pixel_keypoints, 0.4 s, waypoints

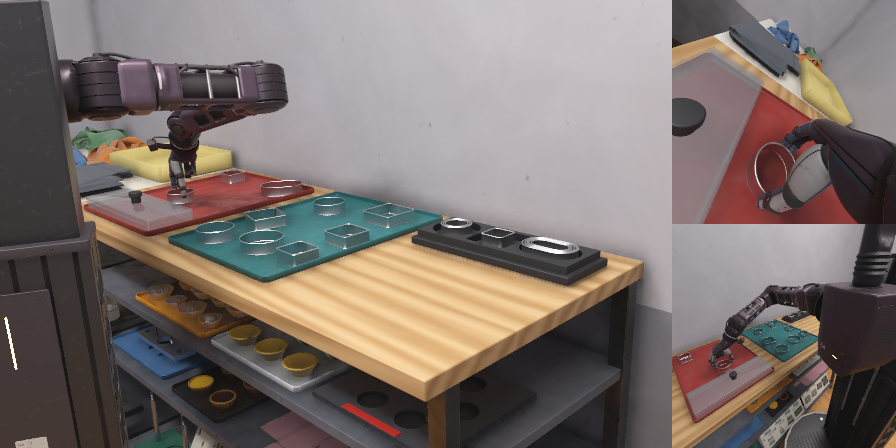R -372 -81 1670, 5 96 29, -39 -25 89, 60, tips 13 3 105, 20 76 105, 5 75 105, -8 34 53, -17 33 47. Base. Camera 428, -5 -96 -29

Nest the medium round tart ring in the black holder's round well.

R360337480366417484365410478t499511500i500493500m500492500r500500497l500501497 B500500500
